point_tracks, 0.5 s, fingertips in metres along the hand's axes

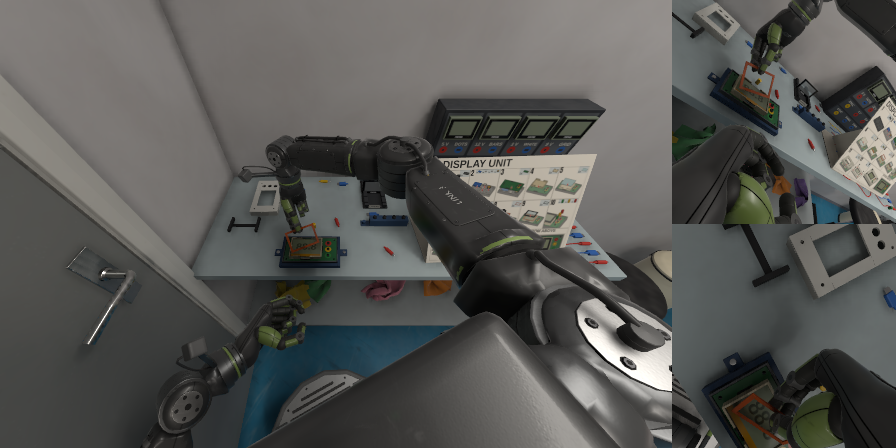R -114 13 669, 29 95 14, -30 -5 95, 0, tips 15 38 124, 23 52 125, 6 52 125, -10 41 59, -21 40 53. L -59 194 467, 97 1 24, 20 56 -80, 10, tips 17 -29 106, 18 -65 108, 6 -43 74, -10 -40 66, -21 -39 60. Base. Head -25 49. Camera 597, 0 -65 -76
0: (283.0, 188.0, 0.653)
1: (296.7, 227.6, 0.659)
2: (295.8, 227.2, 0.679)
3 thumb: (0.015, 0.038, 0.124)
4 index: (0.023, 0.052, 0.125)
5 middle: (0.006, 0.052, 0.125)
6 ring: (-0.010, 0.041, 0.059)
7 little: (-0.021, 0.040, 0.053)
10: (243.8, 323.4, 0.438)
11: (306.9, 324.1, 0.455)
12: (305.5, 311.1, 0.479)
13 thumb: (0.017, -0.029, 0.106)
14 index: (0.018, -0.065, 0.108)
15 middle: (0.006, -0.043, 0.074)
16 ring: (-0.010, -0.040, 0.066)
17 little: (-0.021, -0.039, 0.060)
base: (0.000, 0.000, 0.000)
head: (-0.436, 0.864)

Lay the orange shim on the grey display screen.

0: (288.2, 189.6, 0.661)
1: (298.6, 229.7, 0.663)
2: (298.0, 229.2, 0.682)
3 thumb: (0.015, 0.044, 0.122)
4 index: (0.023, 0.050, 0.125)
5 middle: (0.006, 0.049, 0.124)
10: (243.8, 323.4, 0.438)
11: (306.8, 324.2, 0.455)
12: (305.4, 311.1, 0.479)
13 thumb: (0.017, -0.029, 0.107)
14 index: (0.017, -0.065, 0.108)
15 middle: (0.006, -0.044, 0.074)
17 little: (-0.022, -0.039, 0.060)
head: (-0.434, 0.863)
